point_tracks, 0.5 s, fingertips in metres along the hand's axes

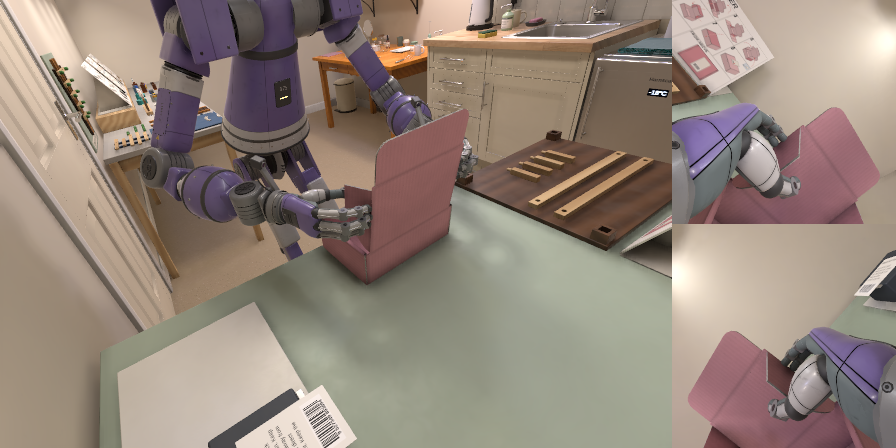R 38 -40 588, 97 -22 7, 18 54 -83, 54, tips 15 19 124, 21 87 125, 4 88 124, -12 84 122. L 204 -127 671, -50 54 -68, -85 -19 49, 56, tips 15 -17 124, 21 -88 125, 5 -89 124, -12 -84 122. Base. Camera 1261, -14 -82 -56
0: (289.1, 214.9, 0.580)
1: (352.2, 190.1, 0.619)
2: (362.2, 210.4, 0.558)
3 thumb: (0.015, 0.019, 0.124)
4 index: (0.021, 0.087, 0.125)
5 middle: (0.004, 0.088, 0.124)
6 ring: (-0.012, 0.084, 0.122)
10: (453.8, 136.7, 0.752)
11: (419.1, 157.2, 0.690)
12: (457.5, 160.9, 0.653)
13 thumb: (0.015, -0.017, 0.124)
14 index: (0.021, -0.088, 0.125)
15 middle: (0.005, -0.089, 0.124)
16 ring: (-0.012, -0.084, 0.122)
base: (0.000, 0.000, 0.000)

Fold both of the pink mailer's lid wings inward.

0: (298.0, 211.1, 0.587)
1: (360.0, 188.0, 0.621)
2: (368.7, 202.0, 0.577)
3 thumb: (0.015, 0.026, 0.123)
4 index: (0.021, 0.075, 0.125)
5 middle: (0.004, 0.080, 0.125)
6 ring: (-0.012, 0.083, 0.122)
10: (449.0, 139.7, 0.745)
11: (416.7, 160.3, 0.679)
12: (444.4, 163.6, 0.651)
13 thumb: (0.015, -0.024, 0.124)
14 index: (0.020, -0.077, 0.125)
15 middle: (0.004, -0.083, 0.125)
16 ring: (-0.012, -0.082, 0.122)
